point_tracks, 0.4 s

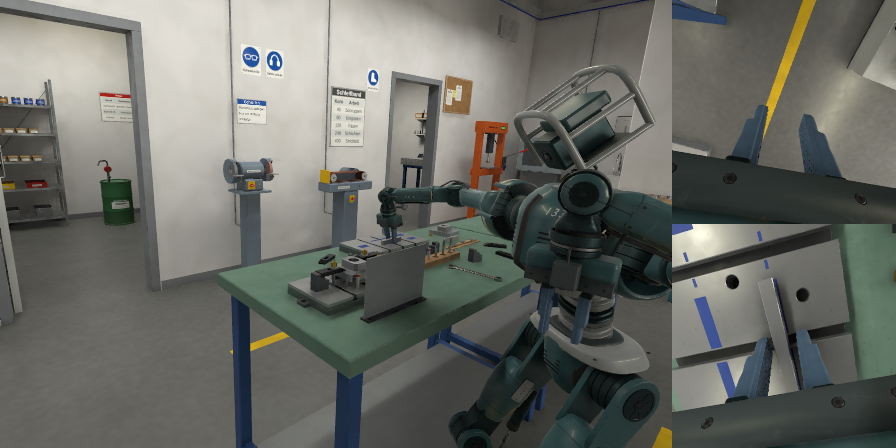R 245 70 1711, 15 92 37, 65 19 -73, 26. L 337 159 583, -4 97 22, 75 17 -64, 33. Base. Camera 502, 3 -97 -23
0: (387.7, 213.8, 1.666)
1: (386.4, 237.8, 1.728)
2: (394.4, 240.1, 1.694)
10: (572.9, 252.1, 0.556)
11: (579.3, 334.7, 0.566)
12: (540.0, 322.4, 0.600)
base: (0.000, 0.000, 0.000)

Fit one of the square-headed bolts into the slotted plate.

0: (389.4, 202.5, 1.630)
1: (387.5, 227.7, 1.690)
2: (396.2, 229.6, 1.658)
10: (572.9, 252.1, 0.556)
11: (579.4, 334.8, 0.566)
12: (540.0, 322.5, 0.600)
